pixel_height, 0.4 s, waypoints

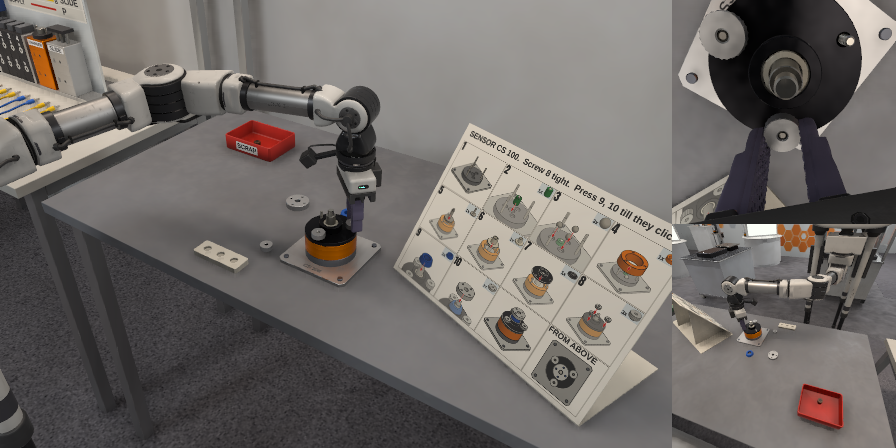R 37 611 902, 0 100 0, -21 0 98, 23. Base. Camera 693, 0 57 82, 100 0 0

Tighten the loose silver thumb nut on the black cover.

R354220082500500500515 B500500500
